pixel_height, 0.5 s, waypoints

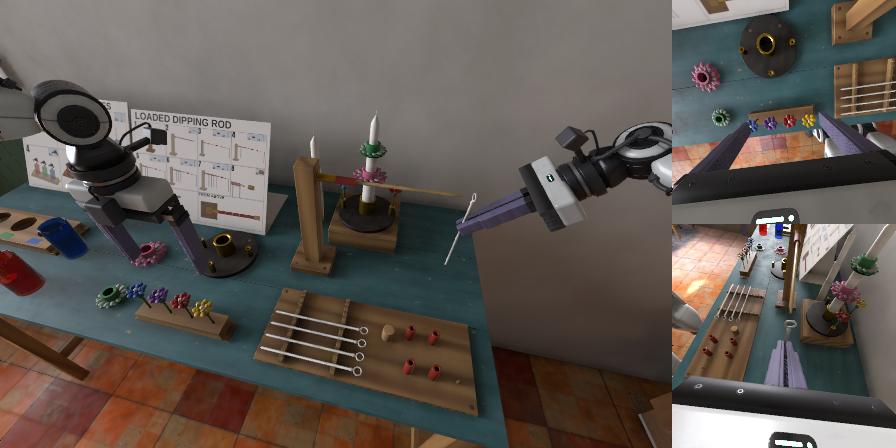R 251 371 390, -69 71 16, 23 0 97, 3. L -303 383 318, 0 100 0, 98 0 -22, 128. Base. Camera 553, 0 68 73, 100 0 0

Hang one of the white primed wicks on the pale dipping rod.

R459224184500500500497 L165258170 B500500500
